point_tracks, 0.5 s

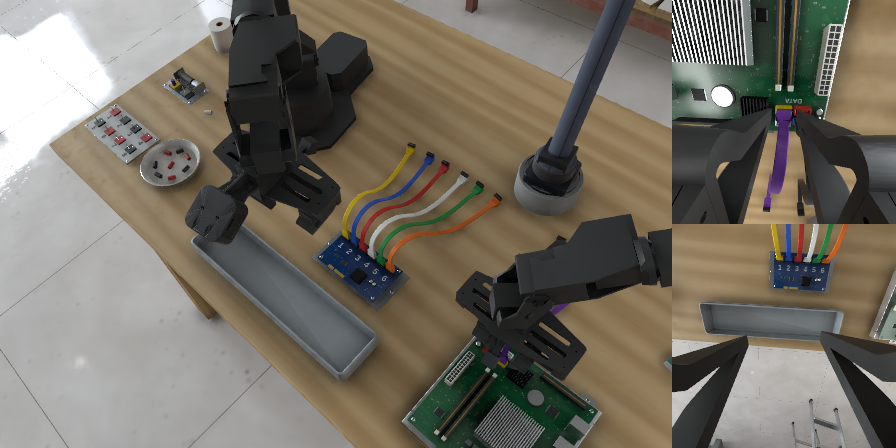R -56 -9 682, 8 52 85, 80 48 -37, 66. L 219 168 718, 11 55 83, -71 -54 45, 23. Camera 767, -11 -55 -83
0: (272.1, 155.2, 0.580)
1: (263.3, 199.4, 0.698)
2: (316.8, 232.2, 0.666)
10: (519.1, 313.5, 0.619)
11: (489.6, 341.4, 0.728)
12: (517.7, 362.9, 0.708)

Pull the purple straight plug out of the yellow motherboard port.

0: (272.1, 155.3, 0.580)
1: (263.3, 199.5, 0.698)
2: (316.8, 232.3, 0.667)
10: (517.9, 314.8, 0.622)
11: (490.7, 344.0, 0.729)
12: (514.5, 362.3, 0.712)
